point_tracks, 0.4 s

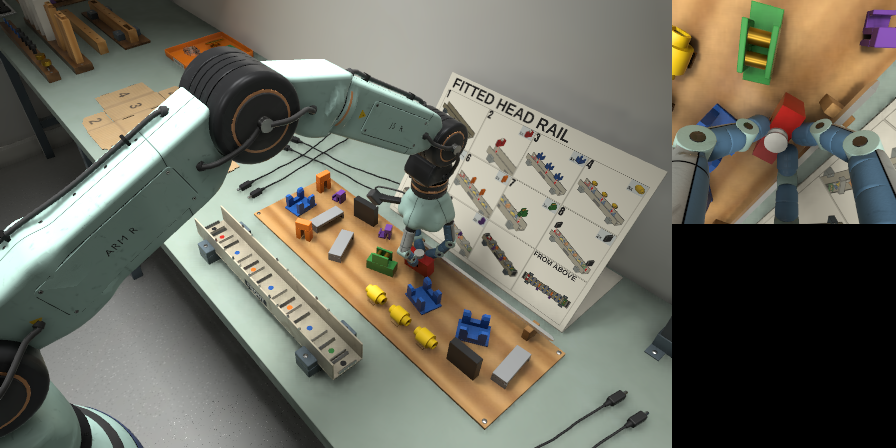R 155 53 987, 2 74 67, 72 -48 51, 17, tips 0 -21 146, 10 10 144, -10 10 143. Base. Camera 752, -2 -74 -67
0: (426.2, 201.6, 0.907)
1: (413.8, 257.5, 0.978)
2: (426.8, 247.1, 0.997)
3: (0.000, -0.021, 0.146)
4: (0.010, 0.010, 0.144)
5: (-0.010, 0.010, 0.143)
base: (0.000, 0.000, 0.000)

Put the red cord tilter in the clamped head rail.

0: (427.8, 188.5, 0.888)
1: (417.8, 244.3, 0.963)
2: (425.6, 238.1, 0.974)
3: (0.000, -0.009, 0.141)
4: (0.003, 0.001, 0.139)
5: (-0.003, 0.002, 0.138)
